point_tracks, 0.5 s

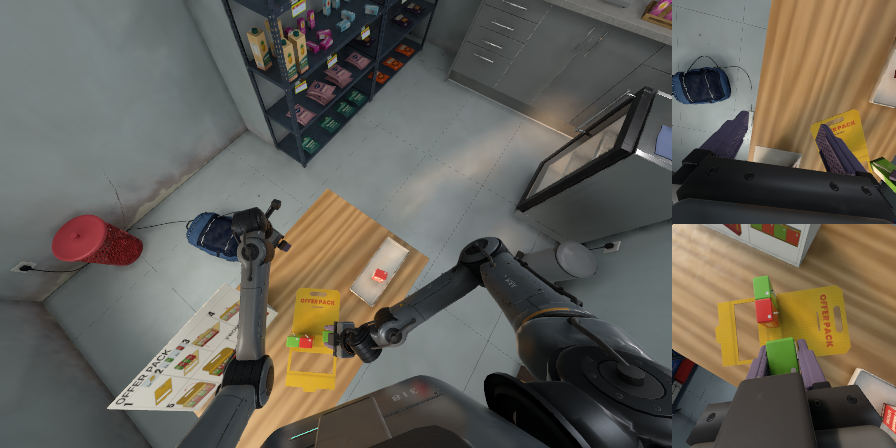R -23 377 757, -48 31 82, 2 -93 36, 38. L -209 52 777, 6 26 96, 80 56 -20, 94. Base. Head -17 69. Camera 1010, 0 -36 -93
0: (347.0, 338.6, 0.659)
1: (328.0, 344.3, 0.747)
2: (328.5, 325.1, 0.768)
10: (261.9, 229.8, 0.661)
11: (287.3, 247.5, 0.765)
12: (262.6, 228.7, 0.788)
base: (0.000, 0.000, 0.000)
head: (-0.301, 1.199)

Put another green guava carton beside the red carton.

0: (335.0, 347.8, 0.705)
1: (318.3, 349.7, 0.796)
2: (319.5, 334.6, 0.813)
10: (261.9, 229.8, 0.661)
11: (287.3, 247.4, 0.765)
12: (262.6, 228.6, 0.788)
head: (-0.303, 1.197)
